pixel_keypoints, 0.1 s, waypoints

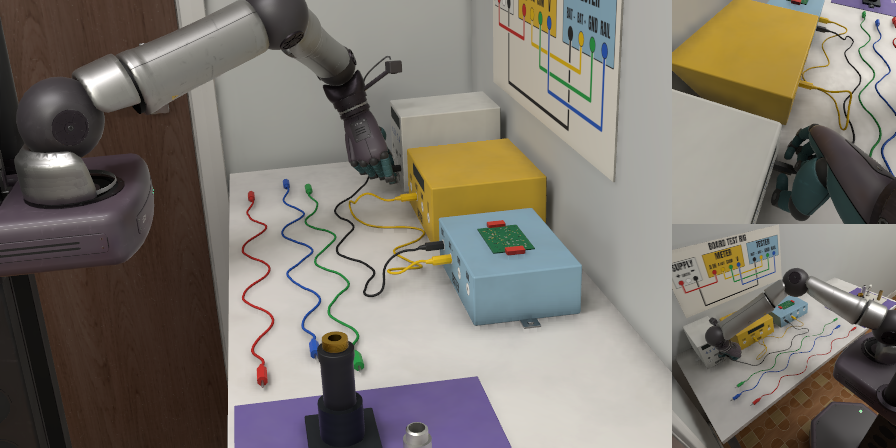R 111 -97 1741, 44 60 66, 7 72 -69, 11, tips 16 29 107, 18 66 107, 7 44 66, -10 42 58, -21 40 52. Base. Camera 608, -7 -92 -38

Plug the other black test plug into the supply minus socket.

R530361500555413502557433499t501498500i500500500m500500506r500499503l500499504 B501500500
